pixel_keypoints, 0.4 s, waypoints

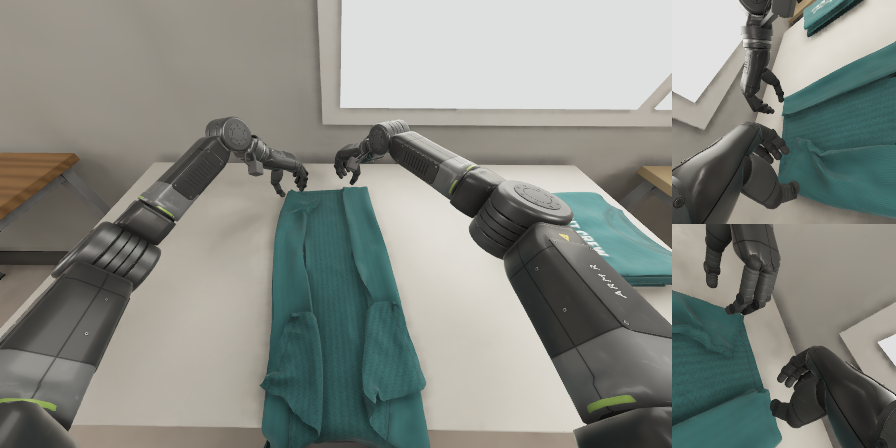R 35 -145 729, 0 54 84, -72 -59 37, 26, tips 15 27 125, 21 67 125, 4 67 125, -13 68 122, -28 70 109. L -128 -99 671, 1 62 79, -87 39 -30, 40, tips 15 -19 124, 21 -74 125, 4 -74 125, -12 -74 122, -28 -77 109. Base. Head 0 42. Camera 1310, 0 -66 -75

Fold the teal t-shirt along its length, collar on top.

R537376447537433449527424449t500500500i500501500m500500501r500500500l501500500 L470405546466457549482450538t500500500i500500500m500500500r500500500l500500500 B500500500
